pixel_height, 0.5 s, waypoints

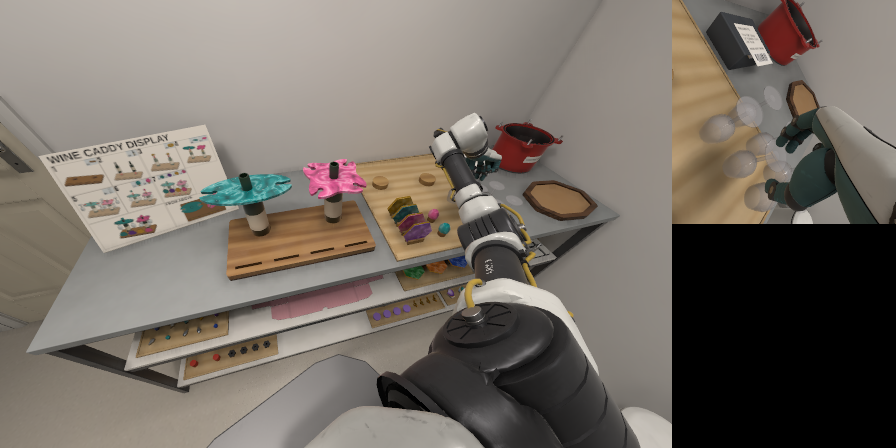R 472 455 626, 22 96 -15, 80 -9 59, 40, tips 15 19 124, 23 75 125, 6 75 125, -10 40 66, -21 40 59. Base. Head -35 45. Camera 622, 2 74 67, 100 -3 0

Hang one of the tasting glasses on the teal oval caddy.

R486176174520522524501t500500500i500500500m500500500l500500499 B500500500
